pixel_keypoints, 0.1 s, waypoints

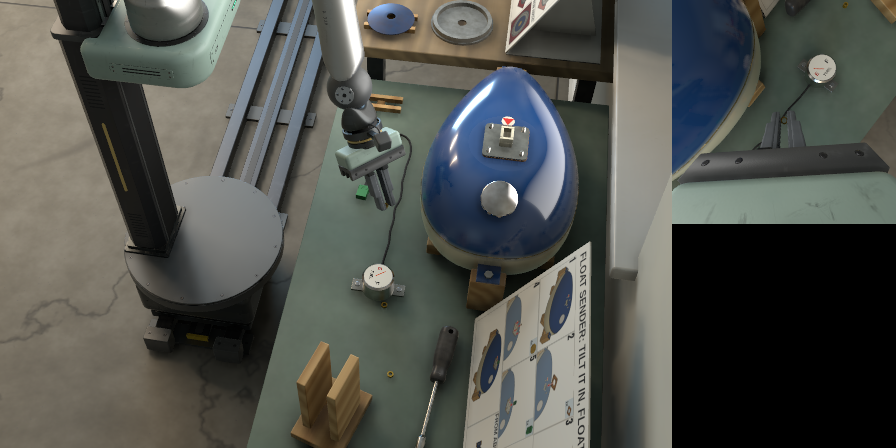R 88 -42 1656, 29 85 43, -85 44 -29, 9. Camera 1399, -4 -60 -80

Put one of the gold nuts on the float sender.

R544342467574419474566431473
